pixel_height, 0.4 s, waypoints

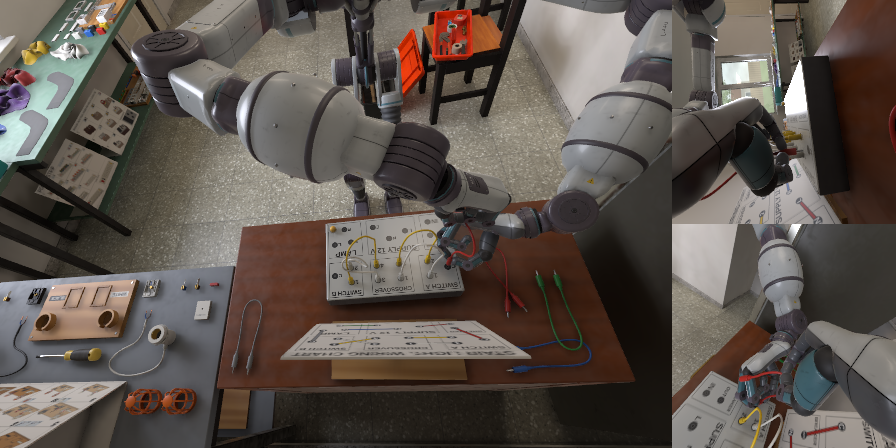R 164 555 297, 0 100 0, 100 0 3, 0, tips 25 49 133, 28 63 135, 9 56 78. L 150 703 279, -65 49 -58, 71 13 -69, 0, tips 24 -42 133, 28 -67 136, 9 -55 79. Base. Camera 799, -14 86 49, 99 16 0

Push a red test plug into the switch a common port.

R464222243500501500500t502515491i503486490m500500500 L446260095t502484492i502515491m500500500 B500500500
